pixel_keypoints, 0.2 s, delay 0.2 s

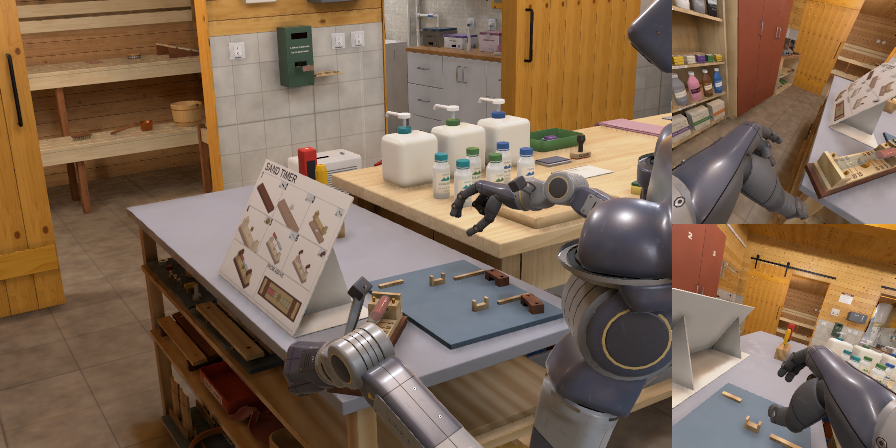R 275 -6 1699, -57 70 43, -42 -70 58, 42, tips 15 19 124, 23 75 126, 6 75 125, -10 40 66, -22 39 60. L -16 228 1249, 27 38 88, 95 5 -32, 64, tips 15 7 124, 15 -100 125, 6 -43 74, -10 -40 66, -22 -39 59. Base. Camera 1494, -5 -95 -31

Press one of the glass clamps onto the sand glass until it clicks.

R682449535659529516641506525t500499500i500501500r500500499l500500500 L466687500515719499463710501t500500500i500500500m500500499r500500499l501500500
